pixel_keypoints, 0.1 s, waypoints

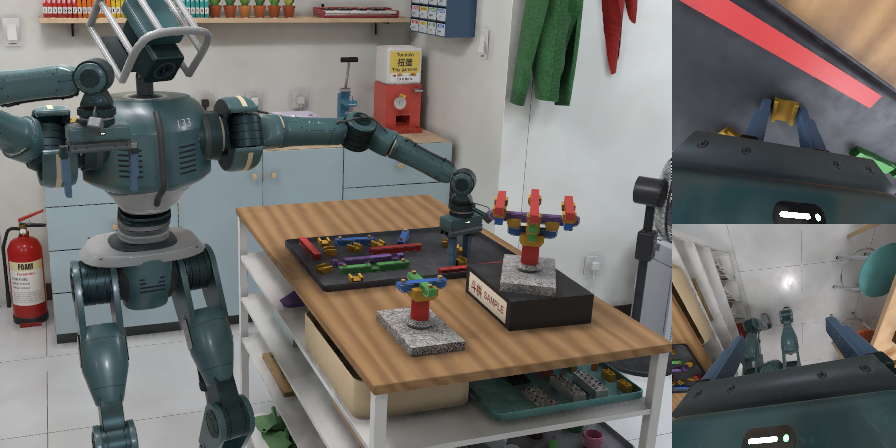R -442 -69 1596, -2 96 29, -90 11 -42, 110. L 323 92 2222, -1 96 29, -83 15 -54, 37. Base. Camera 1551, 2 -96 -29

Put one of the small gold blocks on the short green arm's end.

R262350500 L623485500615552501627548498 B500500500
